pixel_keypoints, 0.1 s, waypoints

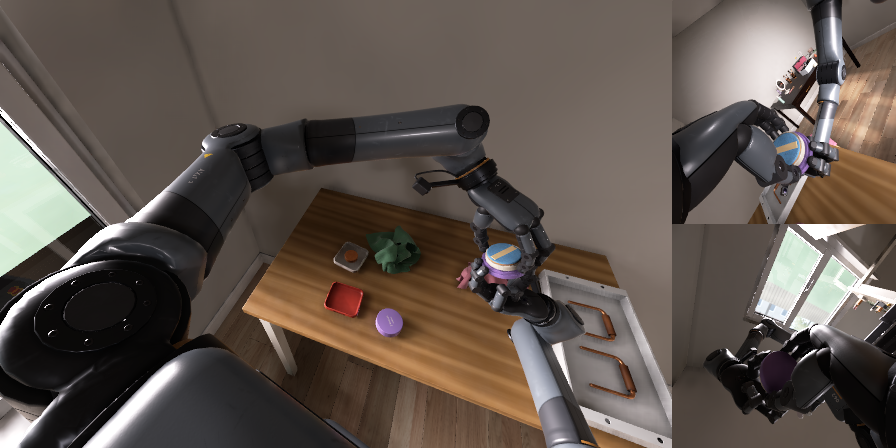R 310 73 471, -31 -78 -55, -95 25 18, 63, tips 17 8 124, 27 88 125, 6 88 124, -14 43 56. L 298 52 458, 30 78 55, -54 -33 77, 54, tips 17 -13 124, 27 -83 125, 6 -83 125, -13 -42 59. Camera 716, 0 -69 -73

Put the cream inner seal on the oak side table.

R664616499687551501647563497t503538492i500481499m499479496r500500500 L670457497644529504690556496t500502500i500498500m500498500r500501500
